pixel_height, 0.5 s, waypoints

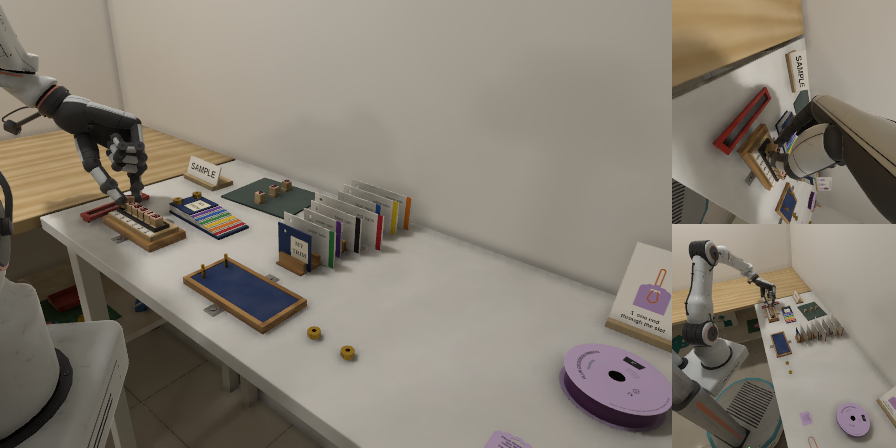R -390 379 876, 46 74 -49, 59 16 79, 1, tips 30 47 177, 30 81 179, 8 57 91, -14 53 84, -30 53 77. Base. Camera 444, 2 44 90, 100 -4 0

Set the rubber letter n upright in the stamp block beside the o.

R130191062502500500499t500504499i500496499m500500500r500500499l501500500 B500500500
